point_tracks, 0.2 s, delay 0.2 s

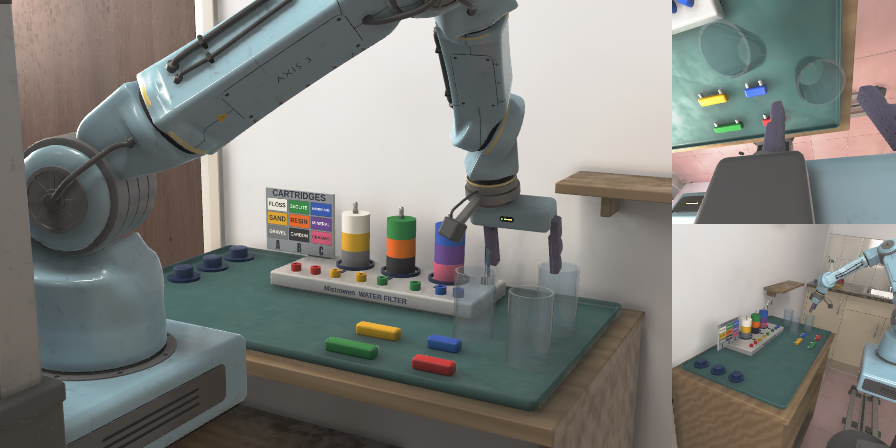R 217 42 1161, 16 88 45, 86 11 -51, 72. Base. Camera 445, 0 -98 -22
0: (490.3, 173.4, 1.107)
1: (465.1, 250.5, 1.184)
2: (530.5, 259.1, 1.137)
base: (0.000, 0.000, 0.000)

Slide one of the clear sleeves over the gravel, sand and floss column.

0: (498.6, 188.5, 1.104)
1: (471.9, 265.5, 1.179)
2: (537.9, 274.9, 1.132)
